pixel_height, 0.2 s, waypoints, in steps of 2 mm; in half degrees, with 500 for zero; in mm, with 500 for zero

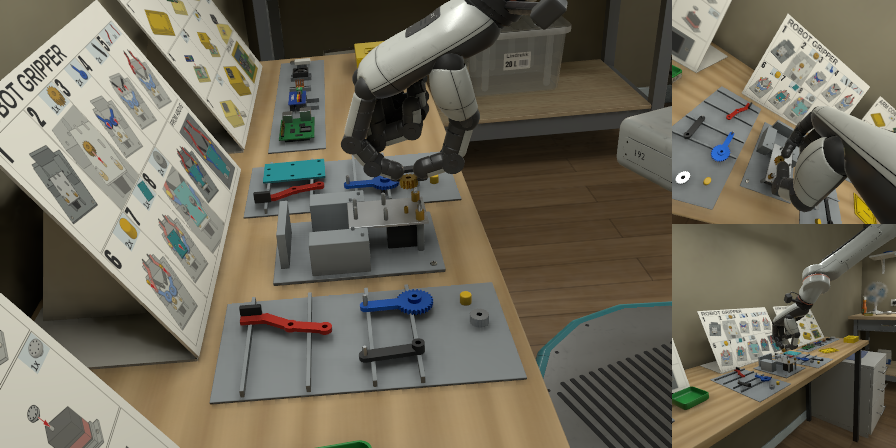R 48 356 706, -4 100 1, -99 -4 13, 0, tips 24 51 155, 26 81 157, 9 64 89, -14 61 80, -31 59 73. Camera 1255, -4 50 87, 100 9 0

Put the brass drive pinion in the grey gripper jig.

R401182442500494501499t500505497i501494497m500500501r500500499l500500500
